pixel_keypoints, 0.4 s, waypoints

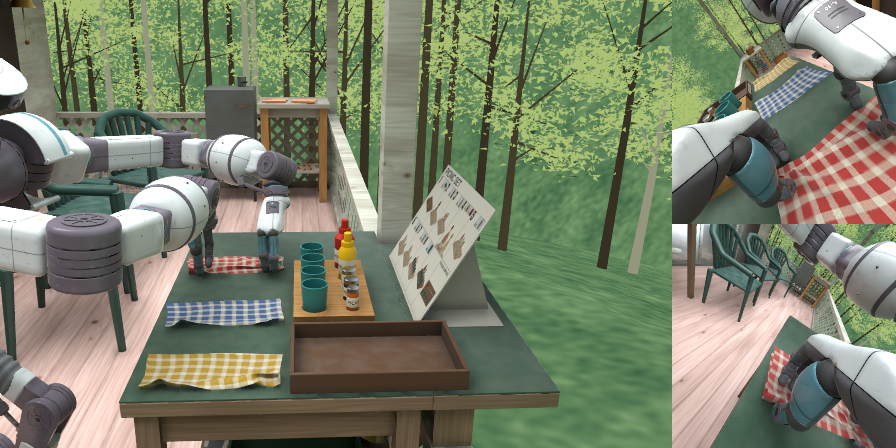R -349 105 1622, -2 95 32, -6 -32 94, 32, tips 21 32 153, 30 84 155, 6 84 155. L -175 99 1644, -1 94 33, -6 -33 94, 31, tips 21 -32 153, 30 -84 154, 6 -84 155. Base. Camera 633, 1 -95 -31

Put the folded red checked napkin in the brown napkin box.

R363497502364568504367557499t500500500i500500500m500500500 L432494502433554500432563504t500500500i500500500m500500500
